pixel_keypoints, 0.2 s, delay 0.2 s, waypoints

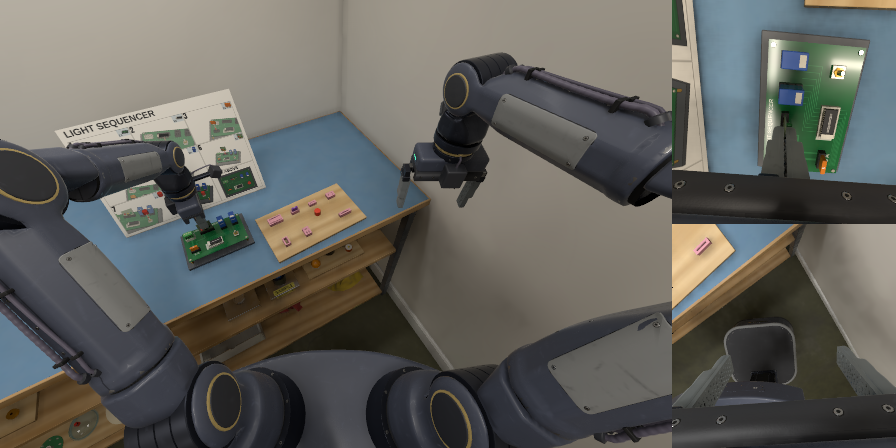R 188 -47 534, 0 60 80, 100 0 0, 110. L -361 -1 737, 0 60 80, 48 70 -53, 0. Camera 651, 0 -60 -80

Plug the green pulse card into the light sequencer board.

R614389500561463501626464499 L347452500370508489365488512
